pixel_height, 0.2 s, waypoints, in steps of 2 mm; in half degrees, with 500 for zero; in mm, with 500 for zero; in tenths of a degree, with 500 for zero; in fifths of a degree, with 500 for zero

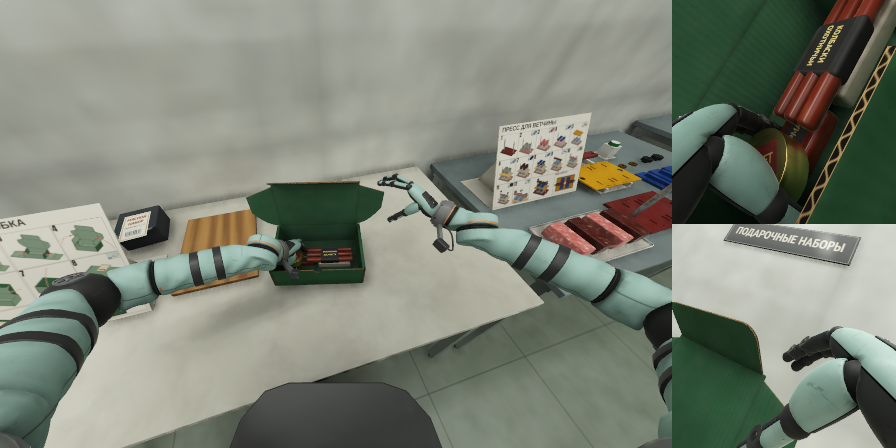R 126 373 415, -75 54 37, -29 -78 56, 81, tips 13 -8 104, 18 87 105, 3 87 105. L -124 597 386, 0 100 2, -34 2 -94, 81, tips 12 7 103, 18 -89 104, 3 -90 105. Base. Head 0 43. Camera 1410, 0 74 67, 100 0 0

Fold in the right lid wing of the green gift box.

R390191514477486496500t500500500i500500500m500501500 L296260405499500500500t500499500i500500500m500502501
